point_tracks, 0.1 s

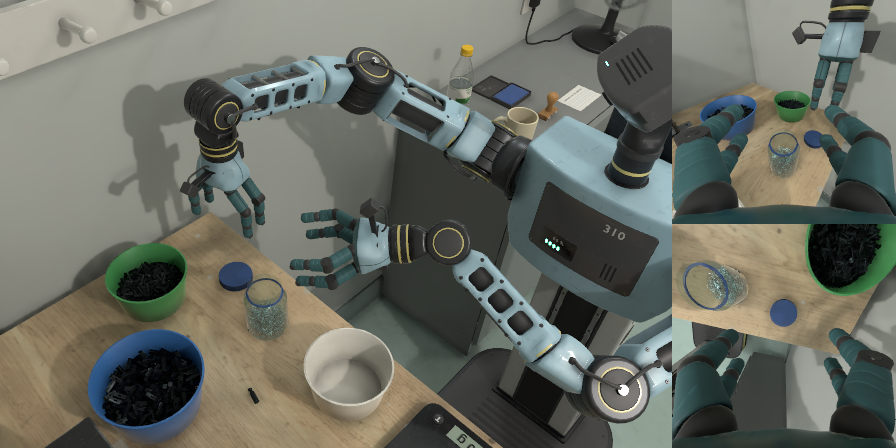R -190 -19 1076, -3 71 70, -87 -36 34, 94, tips 19 -55 131, 19 55 131, -19 55 131, -19 -55 131. L -46 39 966, -98 5 21, 12 -69 71, 85, tips 19 50 131, 19 -50 131, -19 -50 131, -19 50 131. Camera 917, 2 -71 -70
0: (219.5, 158.0, 0.992)
1: (253.6, 223.8, 1.057)
2: (200.9, 200.6, 1.095)
3: (0.019, -0.055, 0.131)
4: (0.019, 0.055, 0.131)
5: (-0.019, 0.055, 0.131)
6: (-0.019, -0.055, 0.131)
10: (381.4, 244.0, 0.941)
11: (310.5, 224.5, 1.003)
12: (300.5, 272.3, 0.928)
13: (0.019, 0.050, 0.131)
14: (0.019, -0.050, 0.131)
15: (-0.019, -0.050, 0.131)
16: (-0.019, 0.050, 0.131)

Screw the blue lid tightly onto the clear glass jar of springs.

0: (221.1, 170.2, 1.009)
1: (254.9, 234.2, 1.074)
2: (202.6, 210.9, 1.113)
3: (0.019, -0.056, 0.132)
10: (380.4, 255.2, 0.958)
11: (310.8, 235.2, 1.020)
12: (301.0, 283.2, 0.946)
14: (0.019, -0.051, 0.131)
15: (-0.019, -0.051, 0.131)
